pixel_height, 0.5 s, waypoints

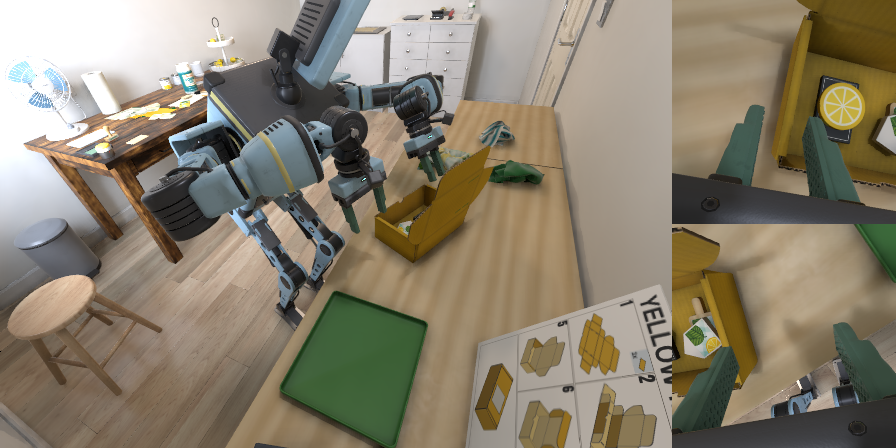R 40 431 512, 21 98 -6, -77 13 -62, 72. L 251 478 739, 35 84 -41, -77 1 -64, 30. Base. Camera 594, -5 66 75, 100 7 0

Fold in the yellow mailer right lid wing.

R374221160502500500460 L437181097498500498500 B500500500
